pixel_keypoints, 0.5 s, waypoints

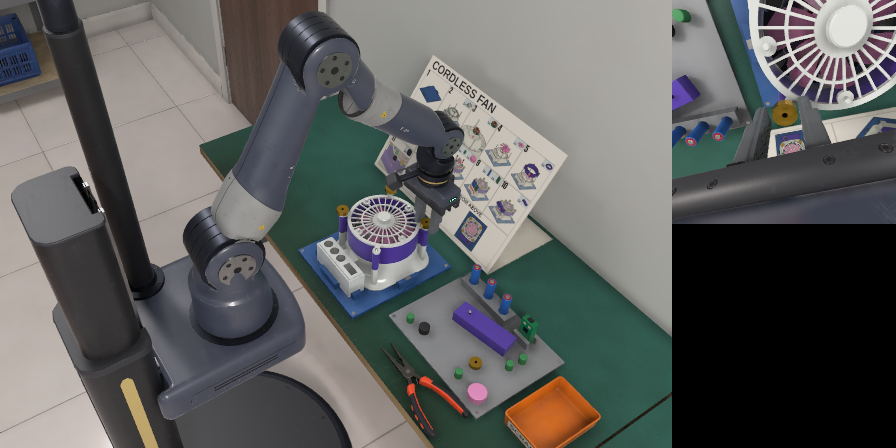R 184 -4 1407, -1 69 72, -60 -58 55, 31. Base. Camera 1128, 1 -70 -72

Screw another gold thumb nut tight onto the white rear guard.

R596430500602493513577498488 B500500500
